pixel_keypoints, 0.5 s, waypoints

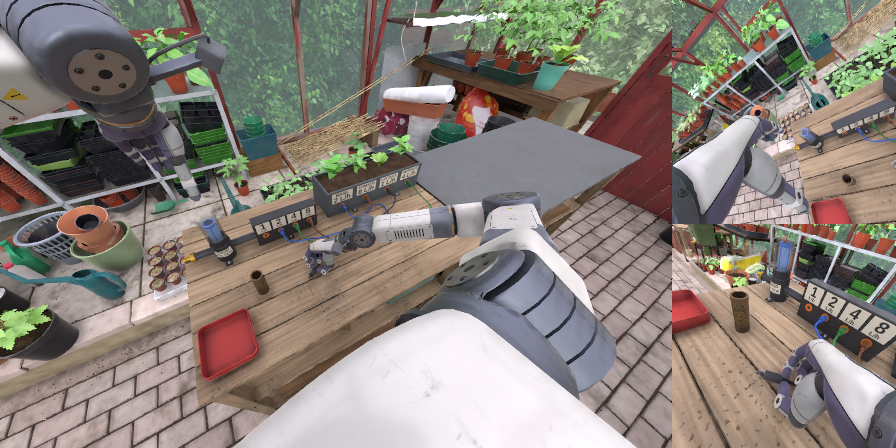R -65 149 716, -24 87 43, -82 -42 38, 0, tips 17 37 106, 20 54 107, 7 45 63, -10 42 57, -22 41 51. L -257 -81 378, 0 68 74, 63 57 -52, 96, tips 15 12 123, 21 -106 124, 4 -106 125, -13 -107 122, -28 -104 102. Base. Camera 1452, 0 -68 -74

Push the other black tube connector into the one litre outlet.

R482514468471560481468554486t502507497i500493497m500501499r499501499l500500500 L301312501 B500500500
